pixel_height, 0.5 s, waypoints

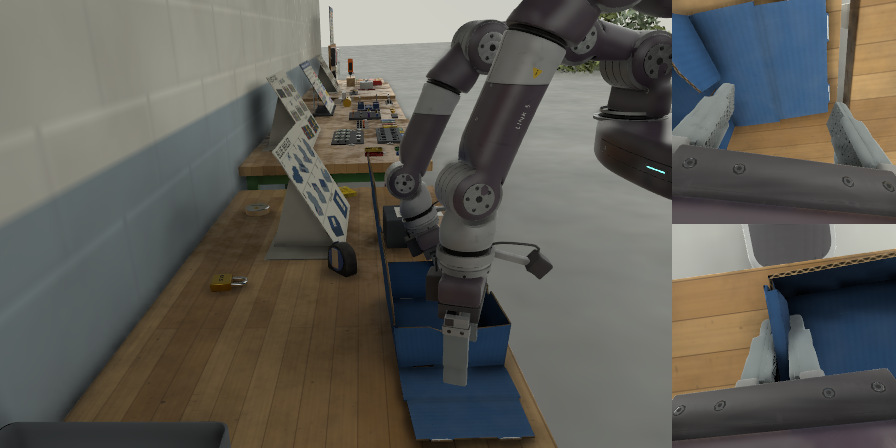R 207 466 942, 41 91 -8, -1 -8 -100, 15. L 151 404 599, 1 100 0, -35 0 -94, 94. Base. Camera 505, -1 34 94, 100 4 0

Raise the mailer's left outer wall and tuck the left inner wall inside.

R449284027509500500498 L460351101 B500500500
